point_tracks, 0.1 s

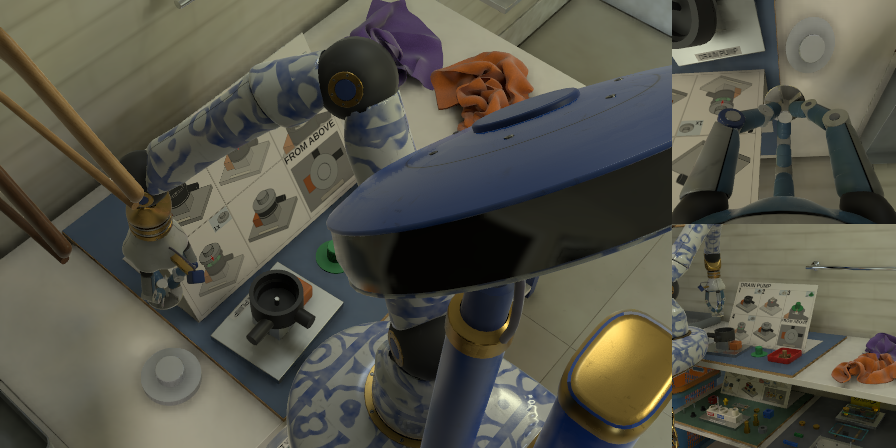R -261 90 1408, -4 59 81, -96 20 -19, 11, tips 0 -12 146, 12 8 146, -12 7 145. Base. Camera 1355, 2 -59 -80
0: (152.9, 236.3, 1.311)
1: (172.5, 280.1, 1.411)
2: (151.9, 284.4, 1.405)
3: (0.000, -0.012, 0.146)
4: (0.012, 0.008, 0.146)
5: (-0.012, 0.007, 0.145)
base: (0.000, 0.000, 0.000)

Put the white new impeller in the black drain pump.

0: (191.4, 233.8, 1.314)
1: (208.4, 277.0, 1.414)
2: (189.1, 284.4, 1.405)
3: (0.000, 0.008, 0.133)
4: (-0.015, -0.008, 0.125)
5: (0.014, -0.008, 0.126)
